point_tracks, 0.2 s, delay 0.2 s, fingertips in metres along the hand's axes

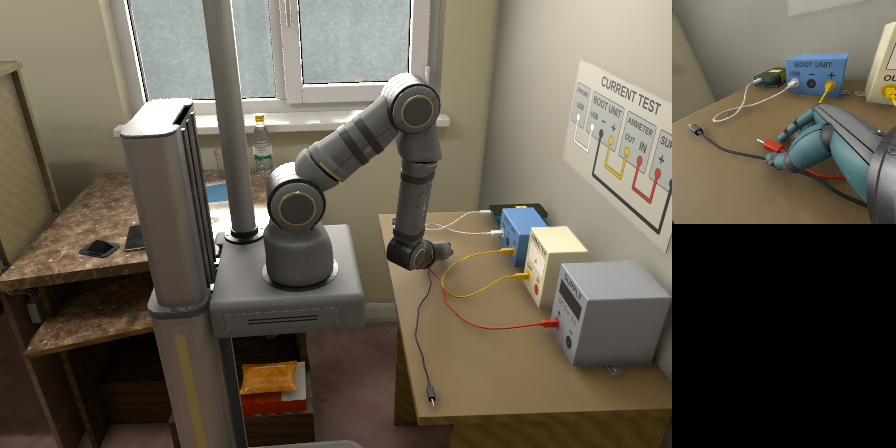R 229 73 1304, -9 22 97, 99 -11 11, 12, tips 14 22 105, 13 56 105, 6 37 62. Base. Camera 693, -3 -88 -47
0: (444.3, 244.6, 1.188)
1: (423.7, 254.3, 1.303)
2: (436.5, 252.7, 1.306)
3 thumb: (0.014, 0.022, 0.105)
4 index: (0.013, 0.056, 0.105)
5 middle: (0.006, 0.037, 0.062)
base: (0.000, 0.000, 0.000)

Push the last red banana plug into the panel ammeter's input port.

0: (443.8, 244.8, 1.188)
1: (423.5, 254.5, 1.303)
2: (435.8, 253.0, 1.306)
3 thumb: (0.012, 0.023, 0.104)
4 index: (0.013, 0.053, 0.105)
5 middle: (0.005, 0.037, 0.062)
